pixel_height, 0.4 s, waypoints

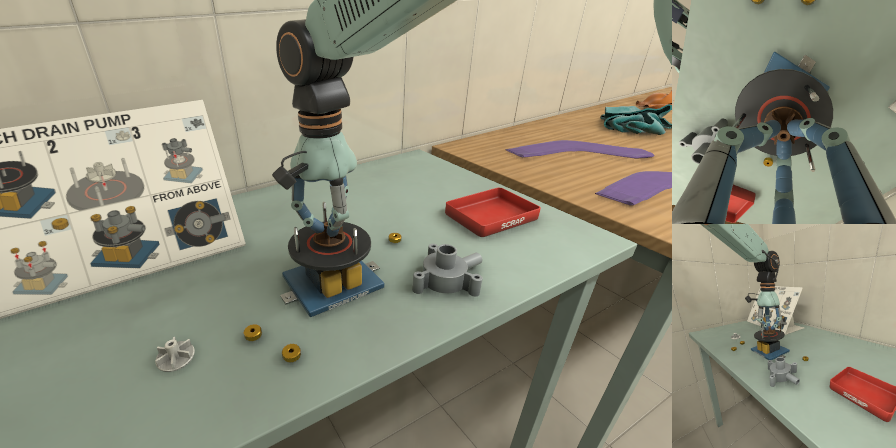R -27 304 516, 1 100 0, -47 0 88, 11, tips 0 -13 146, 11 7 146, -12 7 146. Camera 422, -2 51 86, 100 5 0

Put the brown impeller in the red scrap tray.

R346193160500500500489t500509496i488493493m510493495
